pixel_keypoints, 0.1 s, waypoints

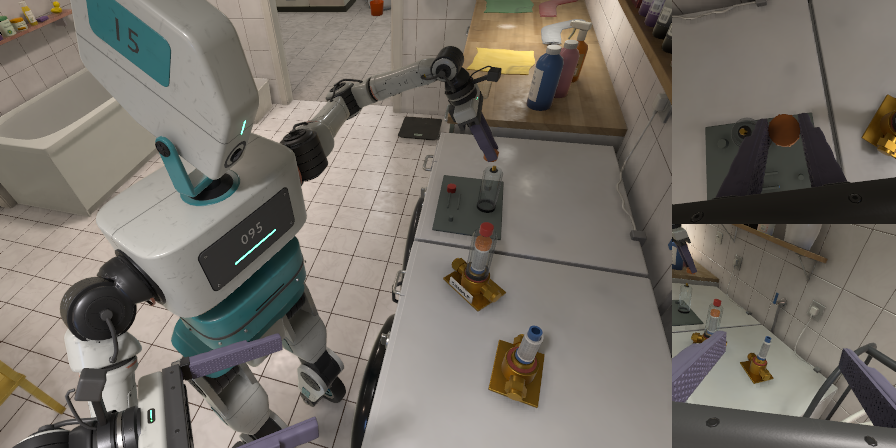R -59 195 496, 92 -21 34, 40 44 -80, 128. L 401 -187 1037, 56 69 45, -30 69 -66, 33. Base. Camera 1702, -10 -72 -69

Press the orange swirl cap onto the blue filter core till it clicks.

R351790500 L641357419661425423662411416 B500500500
